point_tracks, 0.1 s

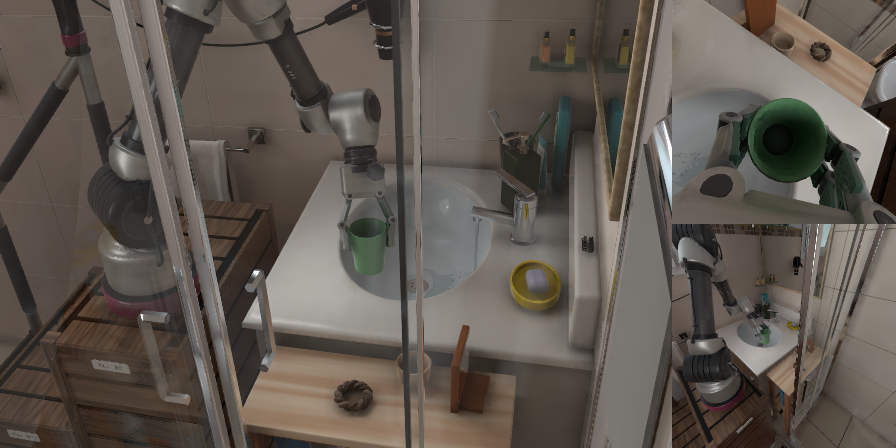R 61 32 1404, 9 100 1, -100 9 -3, 69. Camera 878, -7 -84 -54
0: (361.4, 176.8, 1.403)
1: (390.5, 237.8, 1.405)
2: (344.0, 242.1, 1.403)

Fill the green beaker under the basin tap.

0: (371.7, 167.8, 1.432)
1: (401.6, 225.2, 1.441)
2: (364.4, 232.4, 1.428)
